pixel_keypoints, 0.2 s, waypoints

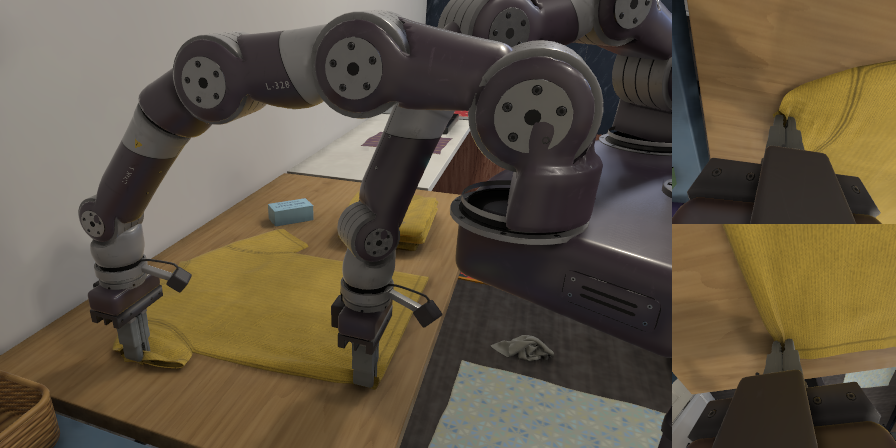R 42 214 733, 1 92 40, 36 -37 85, 5. L -305 192 784, 0 92 40, 36 -37 86, 5. Base. Camera 504, 0 -92 -40

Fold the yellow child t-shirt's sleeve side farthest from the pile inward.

R530613506526730504533710509 L291583504309676507296693502 B500500500
